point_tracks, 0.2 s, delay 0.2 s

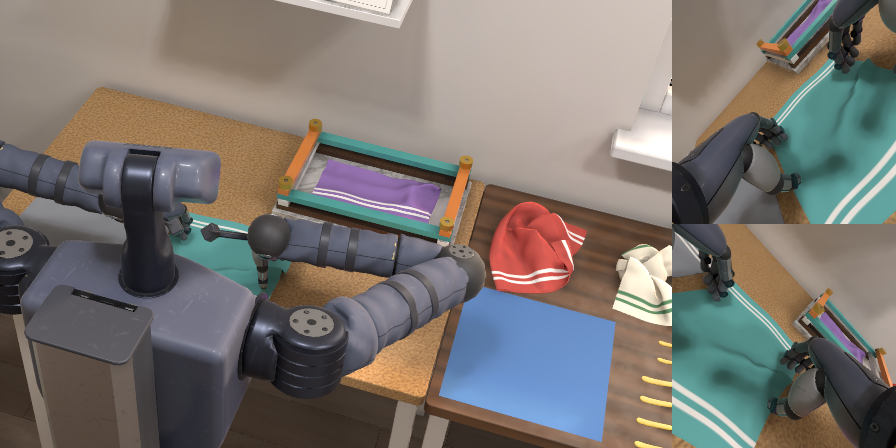R -130 82 1837, -7 70 71, 8 -70 71, 54, tips 15 12 124, 21 81 125, 4 81 125, -13 82 122, -27 84 110. L -312 38 1866, -7 70 71, -51 59 -63, 54, tips 15 -12 125, 21 -81 125, 4 -81 126, -12 -82 121, -28 -84 109. Base. Camera 2144, 8 -72 -69
0: (266.3, 221.5, 1.752)
1: (262.1, 282.0, 1.811)
2: (267.3, 252.7, 1.863)
3: (0.015, 0.012, 0.124)
4: (0.021, 0.081, 0.125)
5: (0.004, 0.081, 0.125)
6: (-0.013, 0.082, 0.122)
7: (-0.027, 0.084, 0.110)
10: (166.1, 197.2, 1.781)
11: (157.3, 254.9, 1.843)
12: (181.3, 231.4, 1.889)
13: (0.015, -0.012, 0.125)
14: (0.021, -0.081, 0.125)
15: (0.004, -0.081, 0.126)
16: (-0.012, -0.082, 0.121)
17: (-0.028, -0.084, 0.109)
base: (0.000, 0.000, 0.000)

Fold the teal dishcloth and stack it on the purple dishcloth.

0: (266.3, 225.2, 1.761)
1: (262.1, 285.2, 1.819)
2: (267.2, 256.0, 1.871)
6: (-0.013, 0.081, 0.122)
10: (166.0, 200.3, 1.786)
11: (157.4, 257.7, 1.848)
12: (181.2, 234.1, 1.895)
17: (-0.027, -0.084, 0.109)
